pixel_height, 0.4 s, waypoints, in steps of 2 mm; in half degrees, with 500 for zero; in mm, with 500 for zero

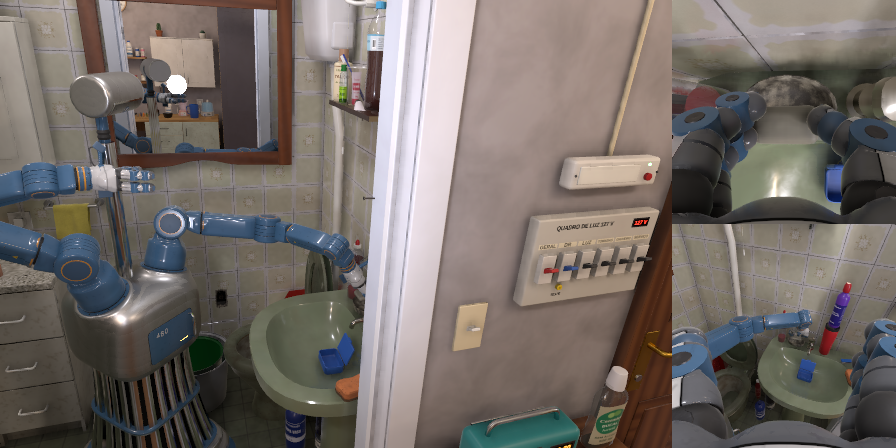R -500 330 1122, 83 7 56, 56 -4 -83, 115, tips 0 -72 116, 15 70 117, -15 70 117. L 124 791 1383, 47 84 28, 35 11 -93, 35, tips 0 29 115, 15 -22 117, -16 -34 118. Camera 1701, 1 37 93, 100 -4 0

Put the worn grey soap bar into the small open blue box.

R139175685 L342292452500500500485t500496499i500501499m501506498
